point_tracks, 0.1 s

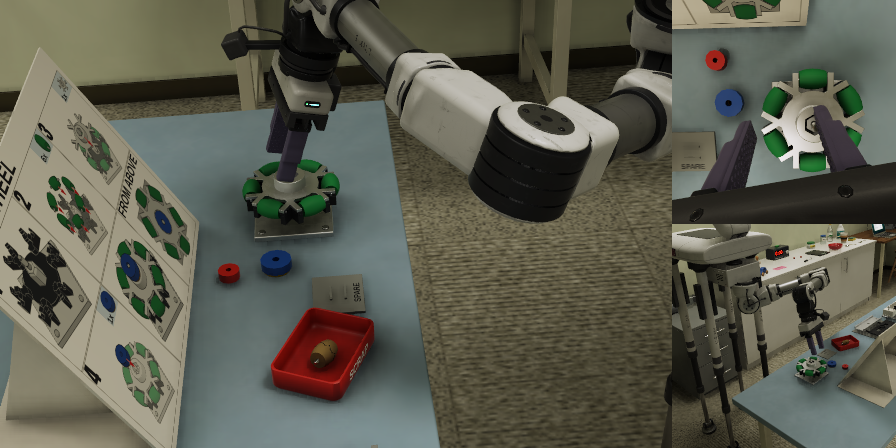R -66 -81 1355, -25 81 54, -24 -59 77, 53. Base. Camera 810, -6 -82 -57
0: (303.4, 68.7, 1.291)
1: (286.6, 172.6, 1.327)
2: (274.5, 140.1, 1.383)
base: (0.000, 0.000, 0.000)

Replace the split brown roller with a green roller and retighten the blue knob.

0: (277.9, 90.7, 1.258)
1: (287.8, 196.4, 1.300)
2: (259.9, 166.1, 1.351)
